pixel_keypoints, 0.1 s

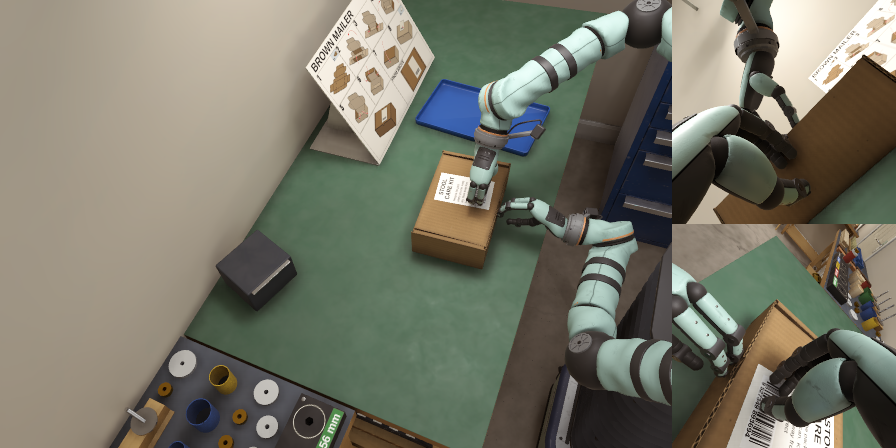R 301 -60 1122, 15 54 83, -53 75 -39, 13, tips 13 28 105, 18 55 106, 3 52 106. L 359 -17 1132, -68 12 72, 62 61 49, 21, tips 12 -22 105, 18 -56 105, 3 -56 105. Base. Camera 996, -13 -58 -81

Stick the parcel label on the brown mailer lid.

R639389503638438501634452504t500500500i500497499m500502501 L726474500674496500665477500t500500500i500500500m500500500 B500500500
